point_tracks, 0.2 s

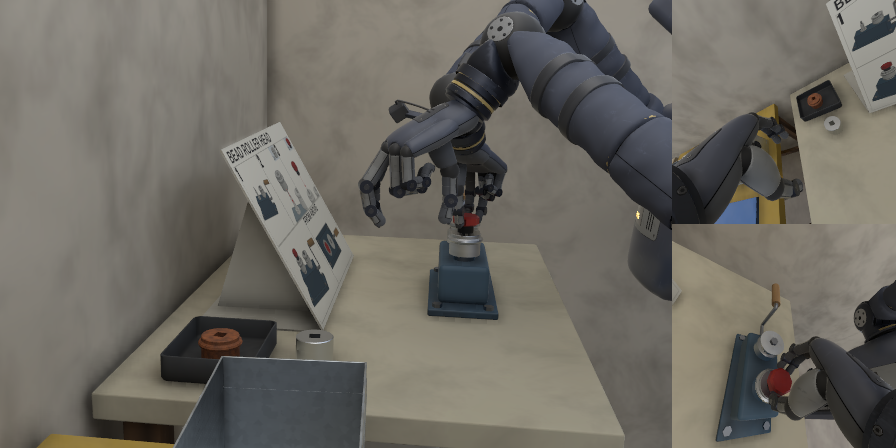R 211 -13 1269, -2 97 23, 53 -18 83, 37, tips 15 20 124, 24 72 125, 5 72 126, -10 43 56, -22 42 51. L 89 -13 924, -2 98 22, 99 -1 13, 64, tips 15 -7 124, 23 -86 126, 6 -87 126, -10 -41 66, -21 -39 60. Camera 1215, 2 -97 -22
0: (469.8, 141.2, 1.242)
1: (458.4, 218.4, 1.246)
2: (472.5, 212.2, 1.293)
3: (0.015, 0.020, 0.124)
4: (0.024, 0.072, 0.125)
5: (0.005, 0.072, 0.126)
6: (-0.010, 0.043, 0.056)
7: (-0.022, 0.042, 0.051)
10: (415.1, 109.5, 0.897)
11: (445.6, 212.0, 0.929)
12: (375.3, 212.4, 0.918)
13: (0.015, -0.007, 0.124)
14: (0.023, -0.086, 0.126)
15: (0.006, -0.087, 0.126)
16: (-0.010, -0.041, 0.066)
17: (-0.021, -0.039, 0.060)

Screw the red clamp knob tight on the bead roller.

0: (469.5, 141.3, 1.242)
1: (459.8, 219.1, 1.241)
2: (470.7, 211.7, 1.296)
3: (0.014, 0.015, 0.124)
4: (0.024, 0.076, 0.125)
5: (0.005, 0.076, 0.126)
10: (414.7, 109.3, 0.897)
11: (445.3, 211.7, 0.929)
12: (375.2, 212.2, 0.918)
14: (0.024, -0.086, 0.126)
17: (-0.021, -0.039, 0.059)
